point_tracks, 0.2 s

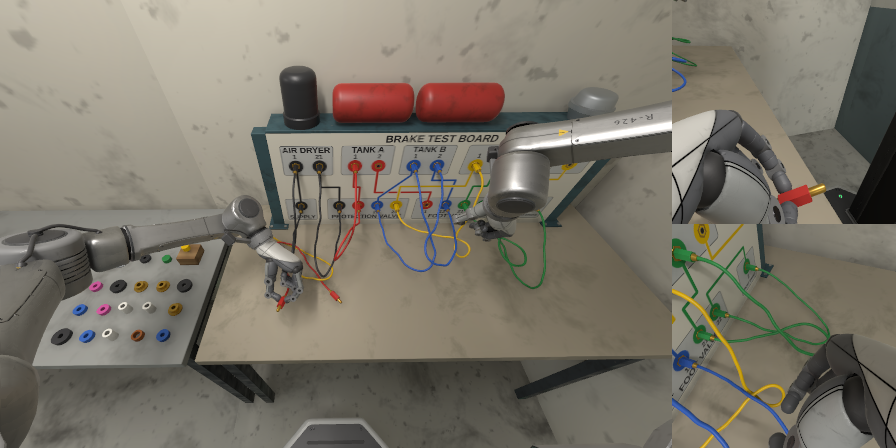R 314 2 626, -36 24 90, 92 25 29, 10, tips 17 32 122, 18 69 124, 7 47 80, -11 43 71. L -129 187 632, -5 99 14, -100 -6 5, 1, tips 18 -38 122, 21 -62 123, 7 -49 68, -11 -47 61. Base. Head -1 47. Camera 704, 0 -68 -73
0: (513.0, 209.2, 0.518)
1: (459.8, 222.1, 0.622)
2: (469.4, 225.3, 0.630)
3: (0.017, 0.032, 0.122)
4: (0.018, 0.069, 0.124)
5: (0.007, 0.047, 0.080)
6: (-0.011, 0.043, 0.071)
10: (283.5, 251.7, 0.615)
11: (278.1, 299.1, 0.632)
12: (286.6, 299.7, 0.631)
13: (0.018, -0.038, 0.122)
14: (0.021, -0.062, 0.123)
15: (0.007, -0.049, 0.068)
16: (-0.011, -0.047, 0.061)
base: (0.000, 0.000, 0.000)
head: (-0.011, 0.821)

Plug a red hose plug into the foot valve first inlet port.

0: (513.2, 209.3, 0.517)
1: (459.9, 222.2, 0.621)
2: (469.4, 225.3, 0.630)
3: (0.016, 0.032, 0.122)
4: (0.018, 0.070, 0.124)
6: (-0.011, 0.043, 0.070)
10: (289.2, 244.2, 0.600)
11: (277.3, 292.3, 0.614)
12: (285.1, 294.3, 0.611)
13: (0.017, -0.057, 0.114)
14: (0.022, -0.045, 0.114)
16: (-0.011, -0.047, 0.060)
